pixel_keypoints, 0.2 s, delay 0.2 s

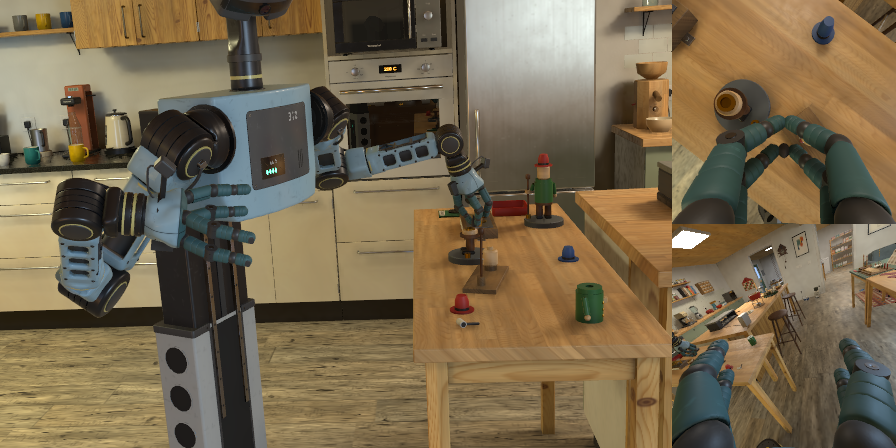R -133 -1 1116, 97 8 21, 14 52 -84, 112, tips 19 -66 131, 19 66 131, -19 66 131, -19 -66 131. L 364 -20 2019, 39 84 38, 52 14 -84, 0, tips 19 7 130, 19 -6 130, -19 -12 132, -19 12 132. Base. Camera 599, -7 -97 -22

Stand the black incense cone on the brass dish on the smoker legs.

R320487500 L625408527636466536629465532t500498499i500503499m500508497r500492497 B500500500
